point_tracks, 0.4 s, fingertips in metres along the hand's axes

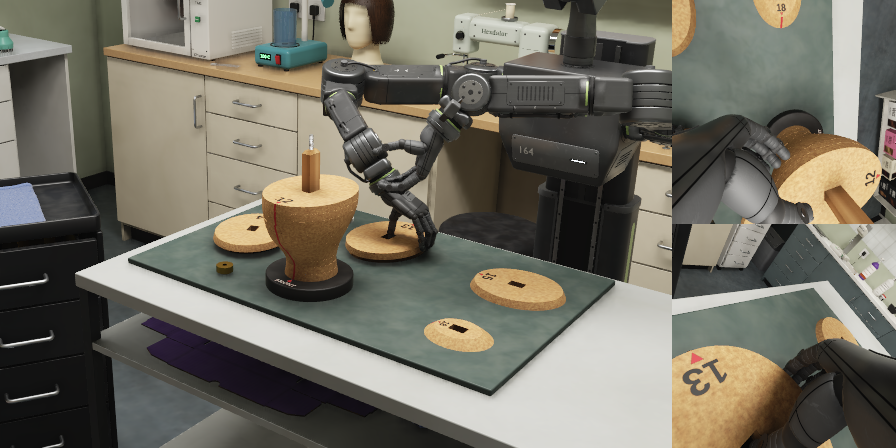R 146 33 1850, -3 93 36, 93 15 -32, 62, tips 13 1 105, 17 75 106, 3 74 106, -11 71 102, -24 72 91. L 79 -97 1634, -99 17 4, -17 -96 -22, 46, tips 13 -10 105, 17 -68 105, 3 -68 105, -10 -69 102, -23 -70 91. Base. Camera 1591, 2 -93 -36
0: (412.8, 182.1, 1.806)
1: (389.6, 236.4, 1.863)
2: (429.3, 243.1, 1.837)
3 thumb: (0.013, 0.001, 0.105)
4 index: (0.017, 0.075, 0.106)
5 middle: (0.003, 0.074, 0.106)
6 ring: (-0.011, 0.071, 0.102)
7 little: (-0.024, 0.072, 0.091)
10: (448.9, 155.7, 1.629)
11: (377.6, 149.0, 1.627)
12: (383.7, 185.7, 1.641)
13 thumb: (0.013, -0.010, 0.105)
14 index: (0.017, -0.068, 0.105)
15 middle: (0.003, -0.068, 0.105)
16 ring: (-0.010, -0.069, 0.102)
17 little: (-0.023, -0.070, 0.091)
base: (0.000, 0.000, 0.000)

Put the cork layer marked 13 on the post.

0: (413.9, 171.1, 1.799)
1: (394.2, 226.5, 1.853)
2: (426.7, 232.0, 1.831)
3 thumb: (0.013, 0.015, 0.105)
4 index: (0.017, 0.069, 0.106)
5 middle: (0.003, 0.070, 0.105)
6 ring: (-0.010, 0.069, 0.102)
7 little: (-0.024, 0.073, 0.091)
10: (507.9, 125.8, 1.687)
11: (450.6, 117.6, 1.630)
12: (452.0, 154.3, 1.648)
